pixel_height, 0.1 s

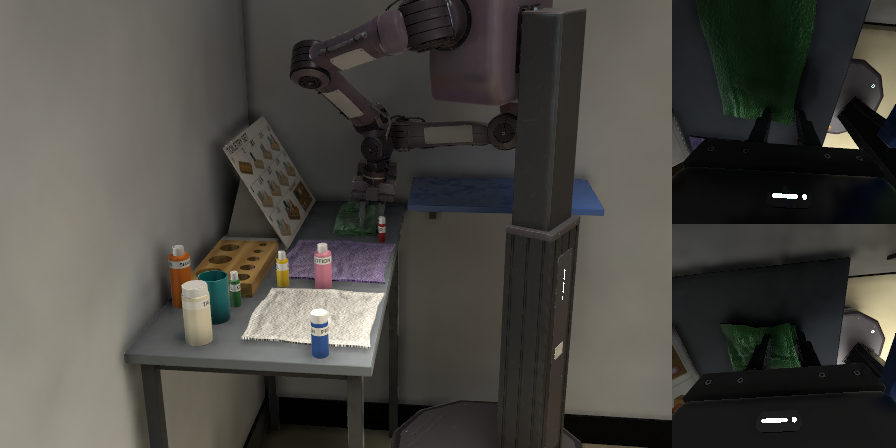R 97 660 2133, -8 99 7, 99 9 -14, 35. L 77 659 1936, -9 100 1, 99 9 -14, 35. Base. Camera 688, -1 32 95, 100 2 0

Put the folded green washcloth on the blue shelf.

R374204019500500500500 L370226020500500500500 B500500500
